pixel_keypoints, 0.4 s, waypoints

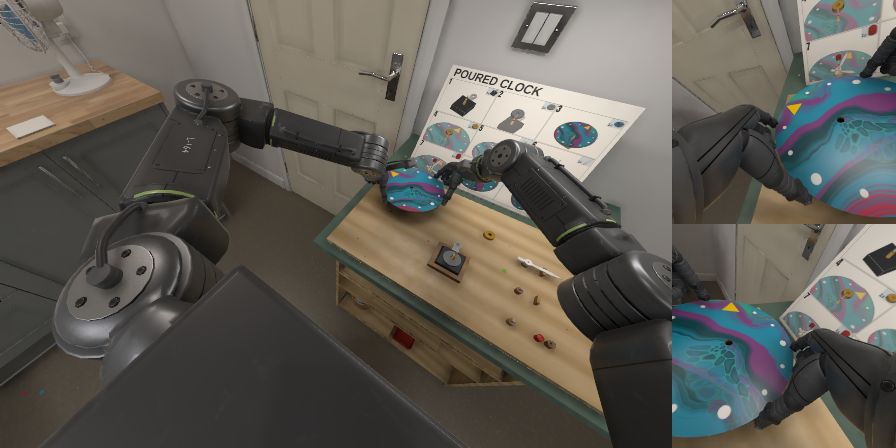R 292 -98 636, -31 61 73, 3 -76 65, 64, tips 12 -12 102, 12 92 103, 5 37 62, -8 34 55, -18 33 50. L 136 -102 639, 30 62 72, -1 76 -65, 62, tips 11 12 102, 12 -90 103, 5 -37 63, -8 -33 56, -18 -33 50. Base. Camera 507, 0 -59 -80

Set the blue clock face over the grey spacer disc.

R631394499603459507596435492t507506503i504492503m500500500r500500500l500500500 L540392498549457506545434491t513496501i504503501m500500500r500500500l500500500 B500500500
